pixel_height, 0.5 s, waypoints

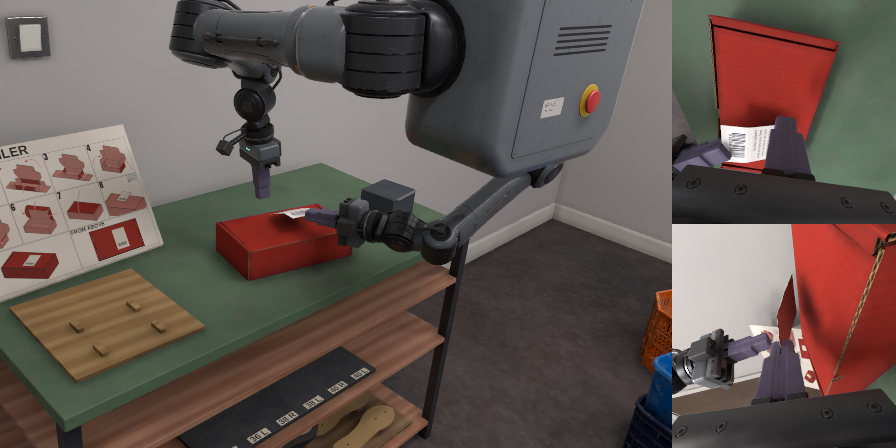R 2 592 1304, -91 8 41, 5 100 -8, 0. L -111 556 1324, 11 99 8, -57 0 82, 0. Base. Camera 707, 4 42 91, 100 -9 0

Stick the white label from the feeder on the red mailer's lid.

R312219101500500500500 L272192143500500500501 B500500500
